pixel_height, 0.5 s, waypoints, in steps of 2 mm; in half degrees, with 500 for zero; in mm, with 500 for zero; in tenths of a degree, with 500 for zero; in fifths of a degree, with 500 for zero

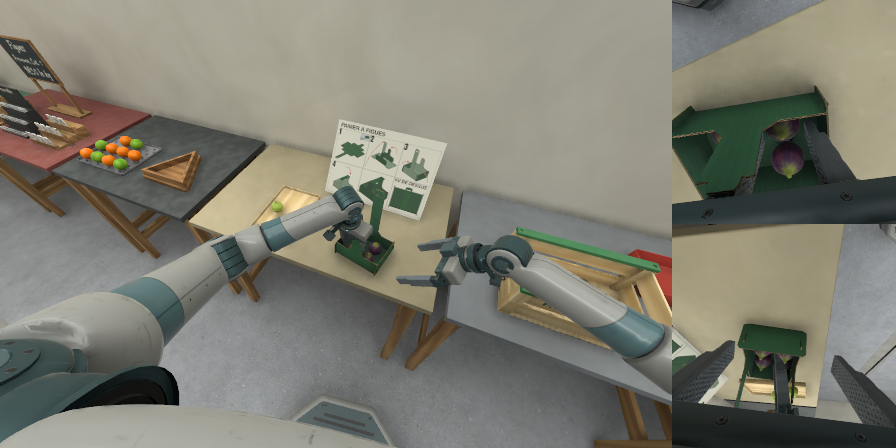R 225 638 400, -53 75 40, -60 1 -80, 128. L 62 724 523, 12 98 16, -80 0 60, 53. Base. Head 13 49. Camera 1555, 0 76 65, 100 0 0

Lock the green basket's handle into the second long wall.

R412262458500500500501 L364207511517500487500 B500500500
